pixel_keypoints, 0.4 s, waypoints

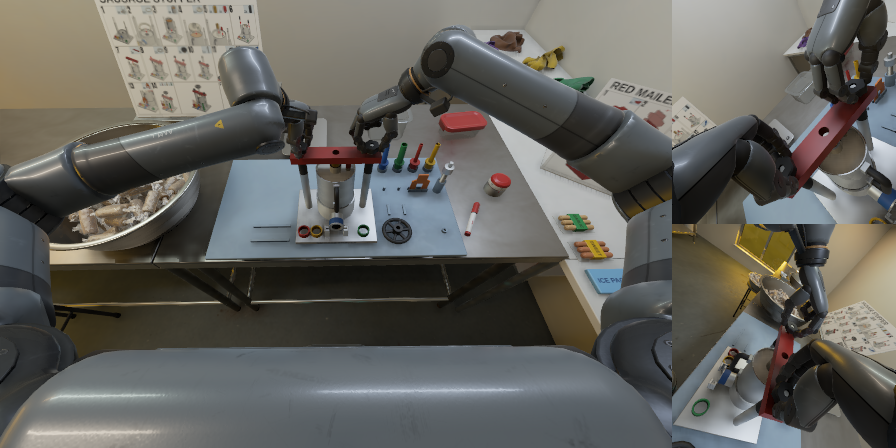R 83 -180 561, 0 54 84, -98 -18 11, 25, tips 12 24 123, 25 63 124, 6 68 125, -14 43 57. L -81 -182 561, 0 53 85, -25 82 -51, 27, tips 17 -25 124, 25 -67 124, 6 -70 124, -14 -43 56. Base. Head 0 58. Camera 652, 0 -52 -85

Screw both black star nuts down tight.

R542308505542386505528382503t499499500i500501500m500501500r500500500 L457307505460388513469377495t500483496i499507498m500507498r500500500 B500500500
